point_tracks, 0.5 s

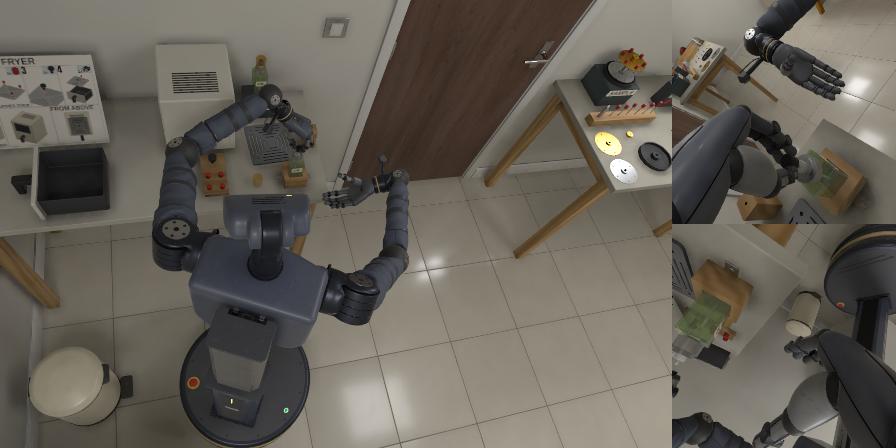R -9 -128 1634, -89 -11 -45, -43 55 72, 96, tips 15 -12 123, 21 106 124, 4 106 125, -13 107 122, -28 104 102. L -126 -258 1621, -15 46 88, -97 -22 -5, 8, tips 14 -35 125, 24 -59 125, 5 -59 125, -10 -43 56, -22 -42 51. Base. Camera 2351, 18 -46 -87
0: (362.9, 190.1, 1.688)
1: (339.8, 174.6, 1.592)
2: (325.1, 195.3, 1.675)
3: (0.015, -0.012, 0.123)
4: (0.021, 0.106, 0.124)
5: (0.004, 0.106, 0.125)
6: (-0.013, 0.107, 0.122)
7: (-0.028, 0.104, 0.102)
10: (300.3, 123.2, 1.516)
11: (293.1, 145.1, 1.620)
12: (301.4, 147.1, 1.622)
13: (0.014, -0.035, 0.125)
14: (0.024, -0.059, 0.125)
15: (0.005, -0.059, 0.125)
16: (-0.010, -0.043, 0.056)
17: (-0.022, -0.042, 0.051)
base: (0.000, 0.000, 0.000)

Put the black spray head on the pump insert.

0: (362.8, 190.2, 1.688)
1: (339.7, 174.7, 1.592)
2: (325.0, 195.4, 1.675)
10: (300.5, 124.2, 1.519)
11: (294.3, 146.0, 1.624)
12: (300.2, 147.4, 1.625)
13: (0.018, -0.058, 0.116)
14: (0.021, -0.045, 0.120)
15: (0.006, -0.049, 0.120)
16: (-0.011, -0.043, 0.056)
17: (-0.021, -0.042, 0.052)
